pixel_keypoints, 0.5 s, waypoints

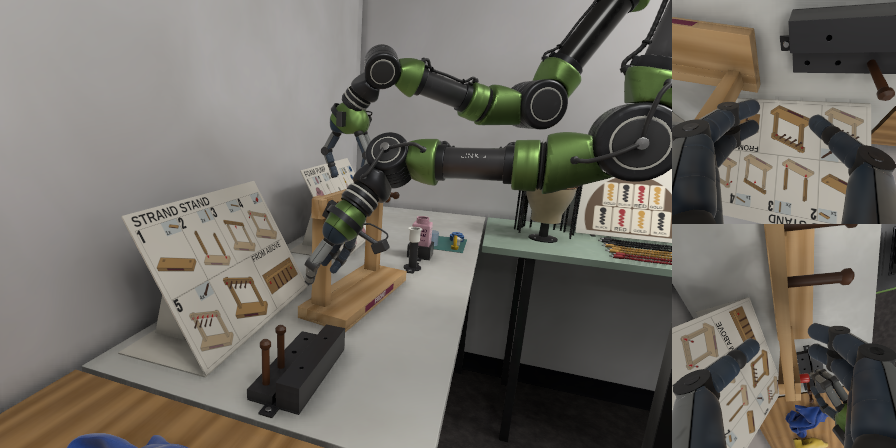R 26 -117 975, -3 97 25, 87 15 -47, 48, tips 0 -34 145, 12 32 146, -12 32 147. L -27 84 797, -37 76 53, -52 31 -80, 49, tips 0 34 145, 12 -32 146, -12 -33 146. Base. Camera 442, 3 -97 -25

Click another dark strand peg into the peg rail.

R512340500t500500500i500500500m500500500 L441511410422626372461608368t500500500i500499500m500500500 B500500500
